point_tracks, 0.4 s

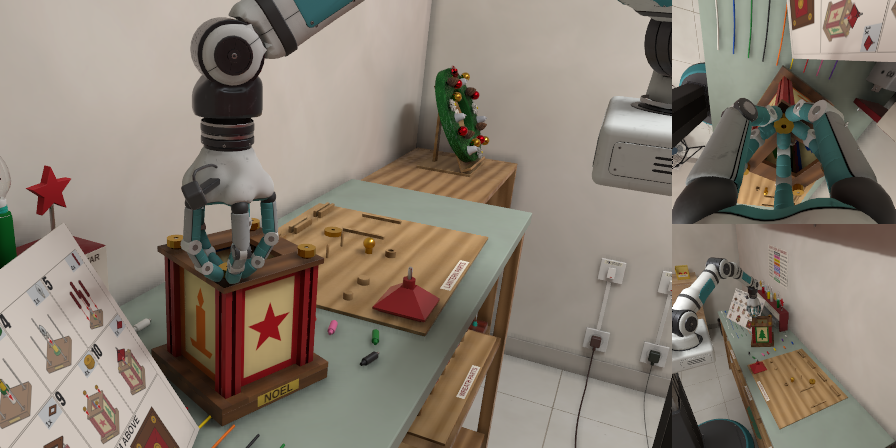R -130 52 778, -5 94 33, -42 -32 85, 19, tips 0 -18 145, 16 -5 145, 10 14 145, -11 14 145, -16 -5 145. Base. Camera 526, 6 -94 -34
0: (227.0, 169.3, 0.739)
1: (232.4, 271.8, 0.762)
2: (223.5, 259.8, 0.795)
3: (0.000, -0.018, 0.145)
4: (0.016, -0.005, 0.145)
5: (0.010, 0.014, 0.145)
6: (-0.011, 0.014, 0.145)
7: (-0.016, -0.005, 0.145)
base: (0.000, 0.000, 0.000)

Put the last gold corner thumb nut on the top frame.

0: (228.9, 170.2, 0.740)
1: (222.5, 269.9, 0.768)
2: (233.7, 263.4, 0.789)
3: (-0.001, -0.004, 0.138)
4: (-0.002, 0.001, 0.134)
5: (-0.005, 0.000, 0.133)
6: (0.002, 0.000, 0.134)
7: (0.003, 0.001, 0.132)
